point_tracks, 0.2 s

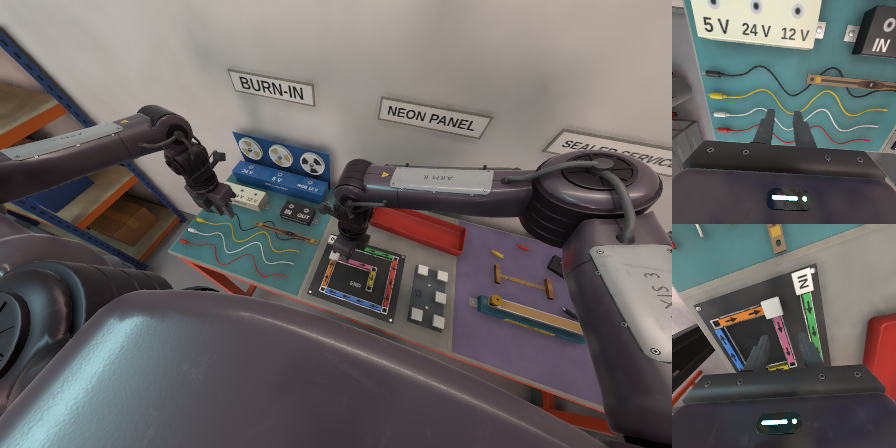R 39 81 647, 0 54 84, 51 -72 47, 42. L -334 -34 678, 0 54 84, 95 27 -17, 26. Base. Camera 1475, 0 -54 -84
0: (351.1, 229.6, 0.546)
1: (343.2, 259.6, 0.633)
2: (353.5, 242.9, 0.661)
10: (205.4, 184.8, 0.577)
11: (231.3, 213.9, 0.674)
12: (218.2, 209.9, 0.682)
base: (0.000, 0.000, 0.000)

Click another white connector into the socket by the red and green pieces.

0: (375.7, 234.2, 0.540)
1: (361.7, 262.0, 0.630)
2: (376.3, 248.6, 0.653)
10: (205.9, 184.6, 0.577)
11: (231.6, 213.8, 0.674)
12: (218.5, 209.8, 0.682)
